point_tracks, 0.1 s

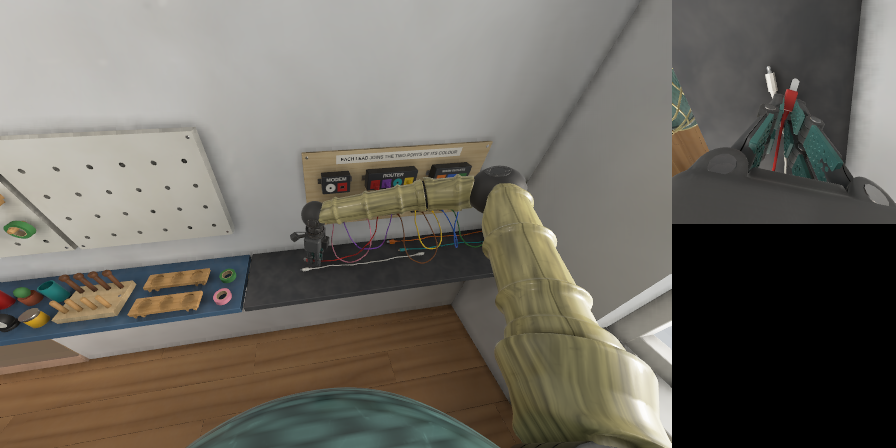R -81 136 867, -6 72 69, 25 -66 71, 12. Base. Camera 1435, 0 -76 -65
0: (314.0, 237.3, 0.784)
1: (312.7, 261.4, 0.856)
2: (315.3, 255.0, 0.878)
base: (0.000, 0.000, 0.000)

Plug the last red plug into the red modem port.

0: (312.0, 242.3, 0.759)
1: (313.4, 262.0, 0.847)
2: (315.2, 257.5, 0.859)
